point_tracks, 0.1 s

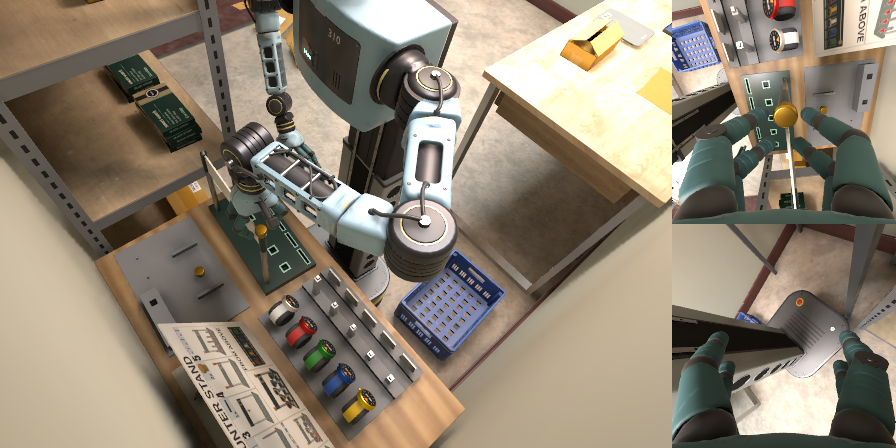R -125 -180 1415, 23 88 41, -92 5 40, 112, tips 19 -66 131, 19 66 131, -19 66 131, -19 -66 131. L -159 -4 865, -9 52 85, -87 38 -33, 32, tips 19 25 131, 19 -24 131, -19 -17 129, -19 18 130. Base. Camera 1880, 9 -52 -85
0: (287.3, 134.1, 1.365)
1: (315.1, 166.9, 1.389)
2: (280.2, 171.0, 1.441)
3: (0.019, -0.066, 0.131)
4: (0.019, 0.066, 0.131)
5: (-0.019, 0.066, 0.131)
6: (-0.019, -0.066, 0.131)
10: (252.3, 186.1, 0.763)
11: (244.7, 226.1, 0.857)
12: (268.5, 216.4, 0.874)
13: (0.019, 0.025, 0.131)
14: (0.019, -0.024, 0.131)
15: (-0.019, -0.017, 0.129)
16: (-0.019, 0.018, 0.130)
base: (0.000, 0.000, 0.000)

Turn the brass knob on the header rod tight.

0: (287.3, 134.2, 1.365)
1: (315.1, 167.0, 1.389)
2: (280.2, 171.0, 1.441)
10: (247.0, 190.1, 0.757)
11: (246.2, 234.9, 0.846)
12: (257.9, 215.4, 0.872)
13: (0.019, 0.023, 0.131)
15: (-0.019, -0.023, 0.131)
16: (-0.019, 0.023, 0.131)
